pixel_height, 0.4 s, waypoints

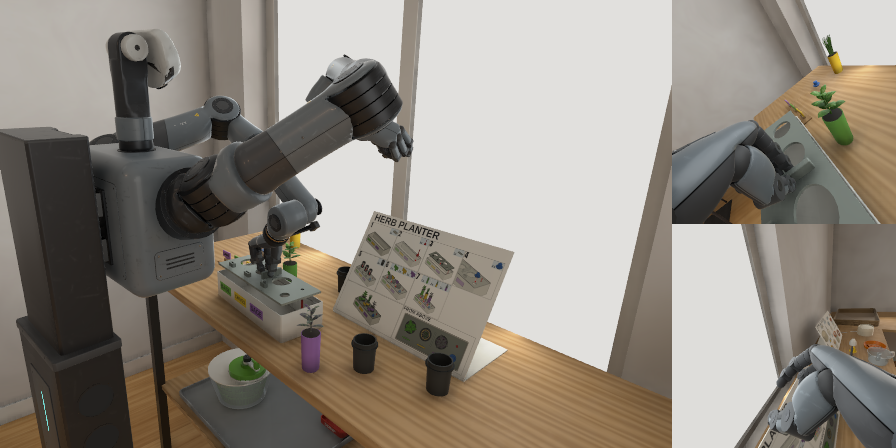R 149 165 1119, 40 71 57, 82 0 -57, 18, tips 17 22 124, 26 70 125, 6 44 75, -13 40 66. L -170 494 1167, -4 99 11, 63 11 -77, 2, tips 17 -34 123, 24 -52 125, 6 -53 124, -14 -43 56. Camera 616, 1 29 96, 100 -3 0

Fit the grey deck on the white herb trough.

R396153451500500500499t500500500i500500500m500500500r500500500 L267272114506501498498t506466483i498524488m500515491r500500500
